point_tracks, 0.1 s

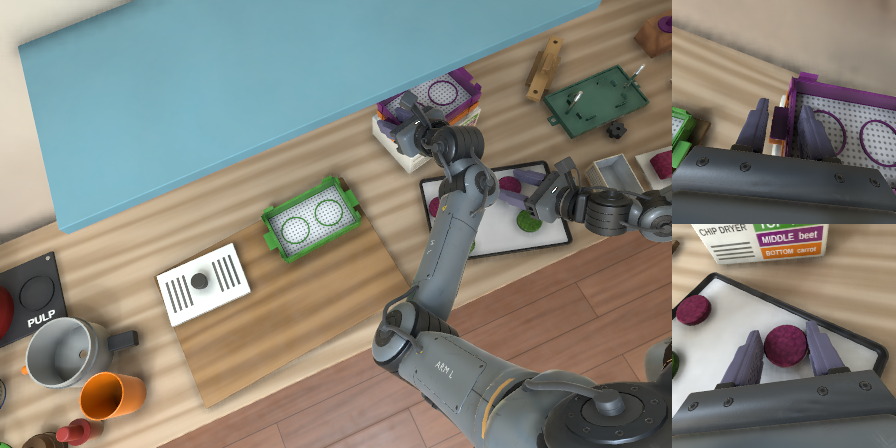R 383 -85 991, -55 -32 77, 68 -71 19, 51. L 117 -214 940, -43 -40 81, 80 -58 14, 36. Base. Camera 959, -8 -34 -94
0: (562.0, 199.2, 0.898)
1: (500.6, 195.4, 0.984)
2: (520.2, 172.9, 0.998)
10: (425.7, 133.6, 0.843)
11: (402.0, 112.4, 0.944)
12: (380.7, 127.4, 0.936)
base: (0.000, 0.000, 0.000)

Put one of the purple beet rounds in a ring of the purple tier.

0: (562.2, 192.4, 0.879)
1: (500.0, 188.5, 0.965)
2: (519.0, 166.8, 0.978)
10: (427.7, 130.0, 0.821)
11: (403.2, 108.7, 0.922)
12: (381.4, 124.0, 0.915)
